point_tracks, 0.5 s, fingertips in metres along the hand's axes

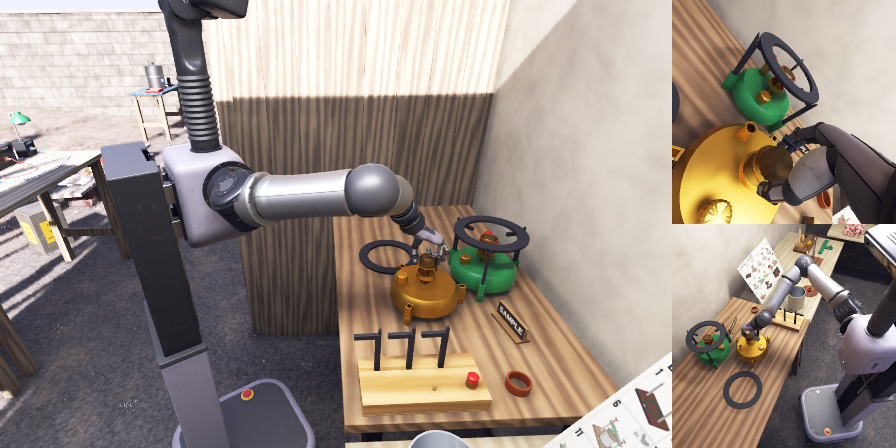R 243 94 979, 0 88 48, 100 -2 2, 45, tips 12 10 104, 20 68 106, 5 68 105, -8 34 55. Base. Camera 697, -1 -88 -48
0: (431.6, 218.5, 0.922)
1: (413.9, 258.5, 0.979)
2: (438.2, 258.0, 0.980)
3 thumb: (0.012, 0.010, 0.104)
4 index: (0.020, 0.068, 0.106)
5 middle: (0.005, 0.068, 0.105)
6 ring: (-0.008, 0.034, 0.055)
base: (0.000, 0.000, 0.000)

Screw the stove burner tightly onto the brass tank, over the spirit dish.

0: (431.1, 218.0, 0.922)
1: (416.9, 261.6, 0.965)
2: (435.1, 254.2, 0.994)
